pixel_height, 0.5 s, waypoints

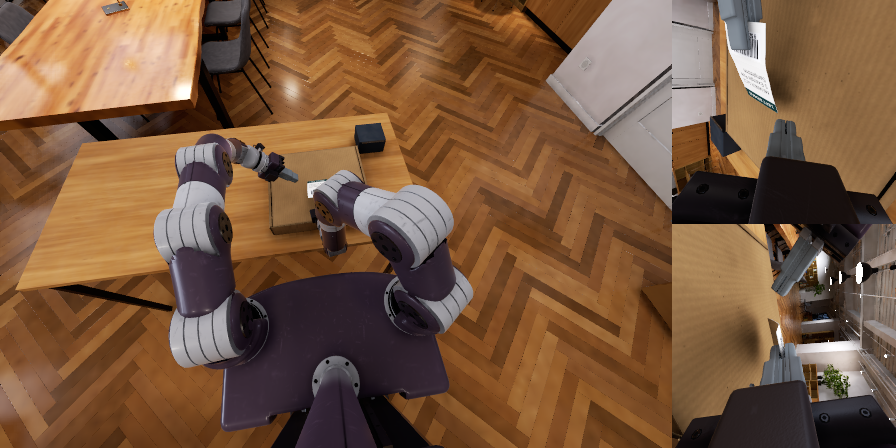R -64 703 479, -27 18 95, -5 -98 17, 4. L -155 710 554, 70 71 10, -70 71 -10, 0. Base. Camera 839, 0 89 45, 100 0 0

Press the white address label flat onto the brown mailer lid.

R317194127500499501496 L295176129500500500505 B500500500
